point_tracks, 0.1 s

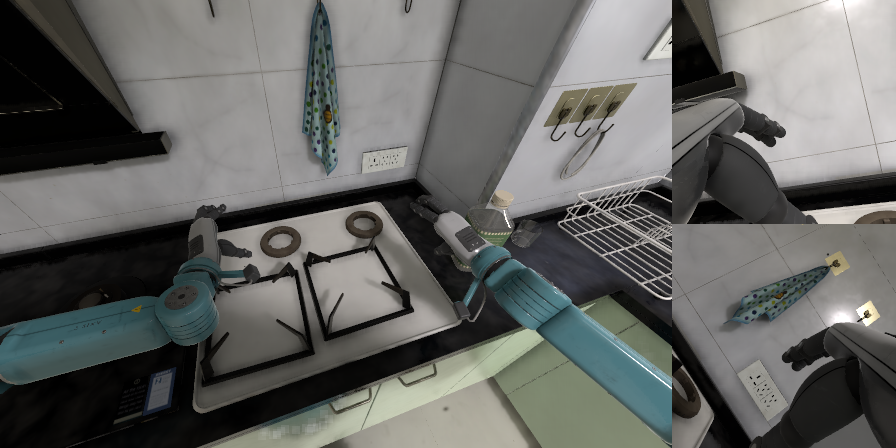R 203 9 543, -13 -8 99, -44 -89 -13, 96, tips 15 -12 123, 23 105 125, 6 106 126. L -228 17 545, 14 -7 99, 54 84 -2, 96, tips 15 12 123, 24 -106 124, 6 -106 125. Base. Head 0 43. Camera 518, 0 -73 -68
0: (462.0, 233.4, 0.424)
1: (437.3, 249.9, 0.550)
2: (416.7, 203.2, 0.535)
3: (0.015, -0.012, 0.123)
4: (0.023, 0.105, 0.125)
5: (0.006, 0.106, 0.126)
10: (194.0, 237.8, 0.427)
11: (246.1, 252.9, 0.544)
12: (217.9, 208.9, 0.546)
13: (0.015, 0.012, 0.123)
14: (0.024, -0.106, 0.124)
15: (0.006, -0.106, 0.125)
base: (0.000, 0.000, 0.000)
head: (0.001, 0.751)

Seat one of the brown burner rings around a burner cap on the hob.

0: (462.4, 232.5, 0.423)
1: (437.4, 249.2, 0.549)
2: (417.0, 202.6, 0.534)
3: (0.015, -0.005, 0.125)
4: (0.023, 0.100, 0.126)
5: (0.006, 0.101, 0.126)
10: (196.4, 235.1, 0.430)
11: (247.2, 251.8, 0.547)
12: (219.0, 208.4, 0.551)
13: (0.015, 0.003, 0.124)
14: (0.024, -0.101, 0.125)
15: (0.006, -0.101, 0.125)
